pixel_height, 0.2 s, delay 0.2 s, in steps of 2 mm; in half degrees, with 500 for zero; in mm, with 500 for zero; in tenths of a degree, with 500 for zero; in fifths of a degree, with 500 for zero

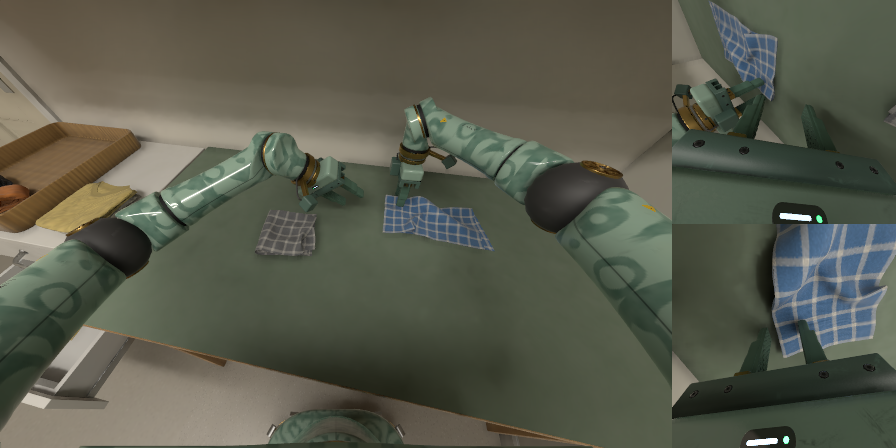R 180 434 462, -2 100 -5, -12 -6 -99, 37. L 34 381 407, 72 67 16, -69 68 25, 50. Base. Head 0 50. Camera 1252, 0 77 64, 100 0 0

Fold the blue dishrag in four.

R399197407 L349196435 B500500500
